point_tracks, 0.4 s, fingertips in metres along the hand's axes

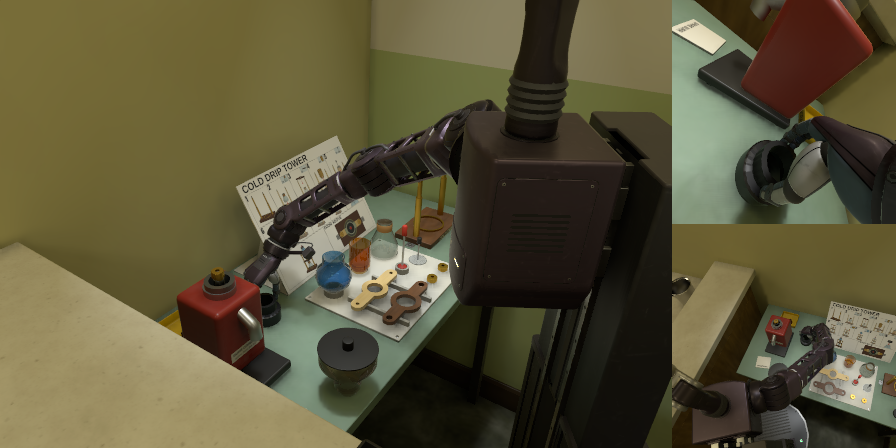R -170 182 1305, 0 87 50, -77 32 -56, 51, tips 13 7 105, 20 71 105, 5 71 105, -8 34 52, -18 33 47. Base. Camera 860, 0 -87 -50
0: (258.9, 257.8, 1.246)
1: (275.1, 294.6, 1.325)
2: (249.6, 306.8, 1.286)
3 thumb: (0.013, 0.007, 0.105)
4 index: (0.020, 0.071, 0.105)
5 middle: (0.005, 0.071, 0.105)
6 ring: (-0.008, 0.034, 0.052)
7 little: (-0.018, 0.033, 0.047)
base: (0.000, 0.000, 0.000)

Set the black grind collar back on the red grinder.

0: (258.7, 249.6, 1.234)
1: (272.4, 288.5, 1.310)
2: (252.0, 298.0, 1.278)
3 thumb: (0.014, 0.031, 0.102)
4 index: (0.019, 0.060, 0.104)
5 middle: (0.005, 0.058, 0.103)
6 ring: (-0.008, 0.034, 0.050)
7 little: (-0.017, 0.034, 0.044)
